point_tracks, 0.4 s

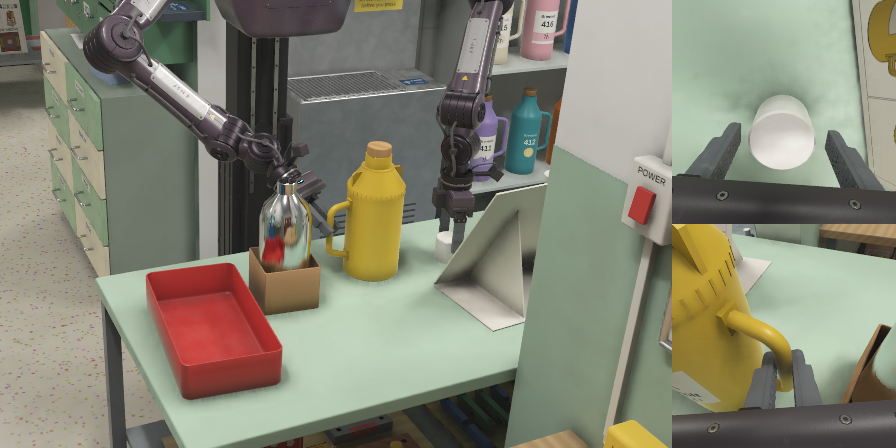R -11 8 1869, 67 73 -17, -56 34 -76, 13. L 242 30 2002, -5 90 43, 19 43 -88, 78. Base. Camera 924, 5 -90 -43
0: (289.3, 183.6, 1.889)
1: (334.0, 224.3, 1.881)
2: (324.5, 230.0, 1.856)
10: (455.2, 185.2, 1.951)
11: (456.0, 247.7, 1.959)
12: (442.4, 227.1, 2.046)
base: (0.000, 0.000, 0.000)

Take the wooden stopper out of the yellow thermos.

0: (289.4, 183.6, 1.889)
1: (332.2, 225.4, 1.876)
2: (326.5, 228.8, 1.861)
10: (460.6, 141.1, 1.909)
11: (460.5, 203.9, 1.922)
12: (448.1, 187.2, 1.998)
